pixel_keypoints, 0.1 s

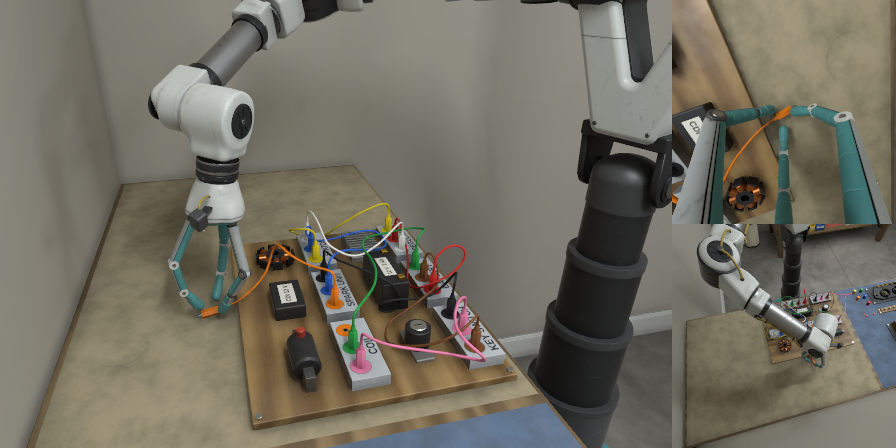R -194 121 792, -13 92 38, -82 -31 47, 28, tips 0 -22 199, 15 9 199, -19 11 200. Base. Camera 474, 0 -90 -44

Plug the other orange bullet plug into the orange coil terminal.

R380517506387629506365612505t500500500i500500500m500500500 B500500500
